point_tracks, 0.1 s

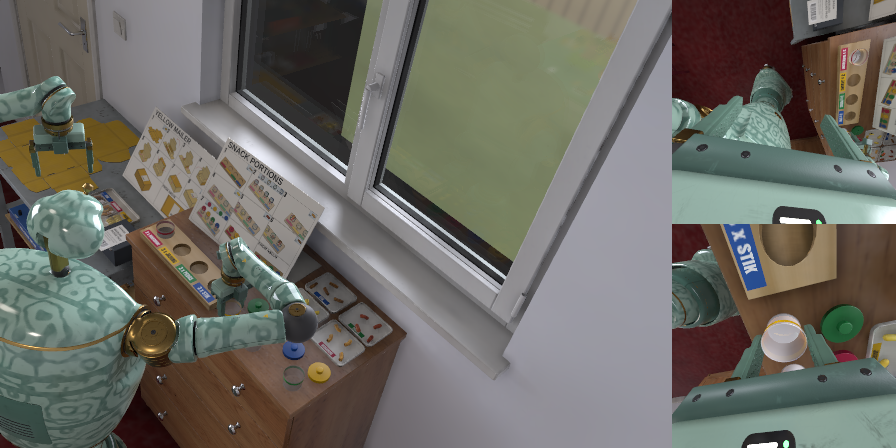R -292 234 1824, -16 74 65, 72 -36 59, 55. L -678 -137 1639, -16 74 65, 94 -10 34, 110. Base. Camera 2404, 16 -74 -65
0: (232.6, 277.4, 1.747)
1: (218.9, 313.2, 1.802)
2: (240.9, 301.3, 1.847)
10: (57.8, 127.7, 1.561)
11: (91.1, 166.1, 1.661)
12: (35.1, 169.8, 1.617)
base: (0.000, 0.000, 0.000)

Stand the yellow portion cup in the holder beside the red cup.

0: (229.5, 261.9, 1.731)
1: (216.3, 298.3, 1.787)
2: (237.6, 287.2, 1.830)
10: (57.5, 127.7, 1.561)
11: (90.9, 166.1, 1.661)
12: (34.8, 169.8, 1.617)
